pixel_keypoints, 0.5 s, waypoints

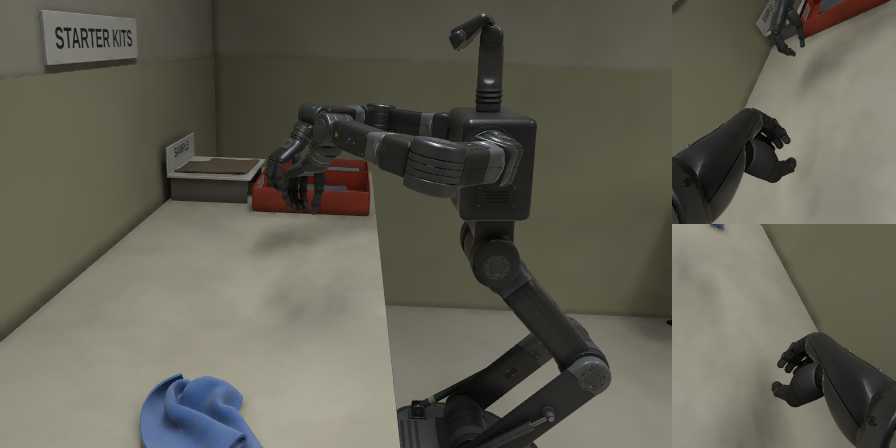R -142 -107 1744, -4 96 29, -77 16 -61, 22, tips 15 28 124, 21 66 125, 4 65 125, -13 66 122, -27 68 110. L -65 -40 1429, -4 96 29, 63 25 -74, 22, tips 15 -28 124, 21 -66 125, 4 -65 125, -12 -66 122, -27 -68 109. Base. Camera 602, 4 -96 -29

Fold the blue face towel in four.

R450381500455441498445444501t500499500i500501500m500500500r500499500l500500500 L473398500t500500500i500500500m500499500r500500500l500500500 B508613500
